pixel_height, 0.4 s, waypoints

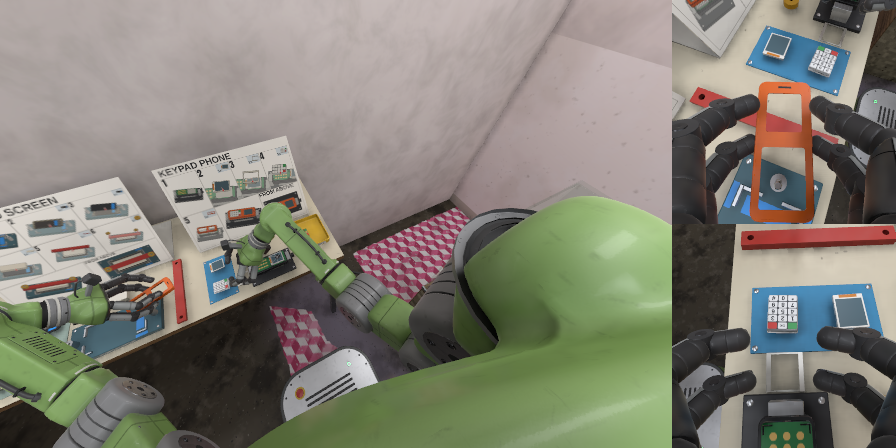R -315 653 285, -62 72 -30, -43 0 90, 45, tips 18 -31 131, 18 31 130, -18 30 130, -18 -30 131. L -506 606 206, 48 72 50, 72 0 -69, 37, tips 18 27 147, 18 -27 147, -18 -29 147, -18 29 147. Base. Camera 716, 0 81 58, 100 0 0

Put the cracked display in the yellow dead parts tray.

R261256082499497500499t500500500i500500500m500500500r500500500 L149291110500500500501t500500500i500500500m500538484r500462484 B500500500
